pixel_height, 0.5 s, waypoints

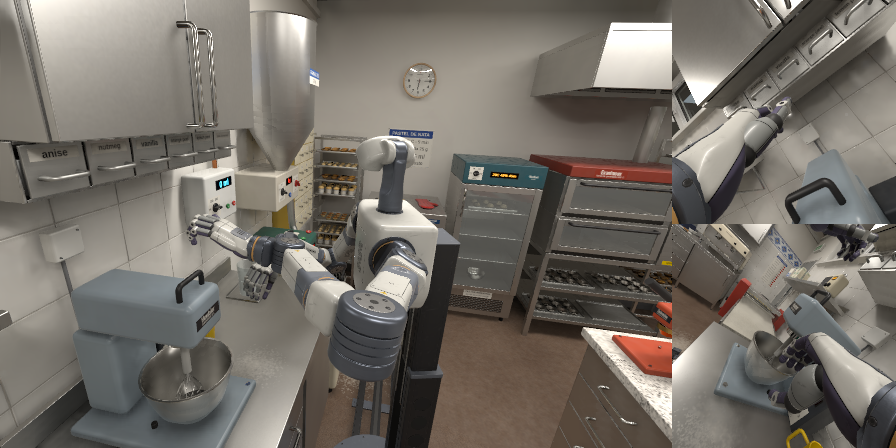R -223 579 925, -23 87 -44, -30 -49 -82, 45, tips 15 16 124, 21 76 125, 4 77 125, -13 77 122, -27 79 109. L -307 319 711, -83 53 16, 52 85 -10, 0, tips 64 -96 79, 23 -80 105, 5 -84 111, -14 -78 106, -32 -68 91. Base. Camera 845, 2 32 95, 100 -5 0

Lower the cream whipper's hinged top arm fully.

done
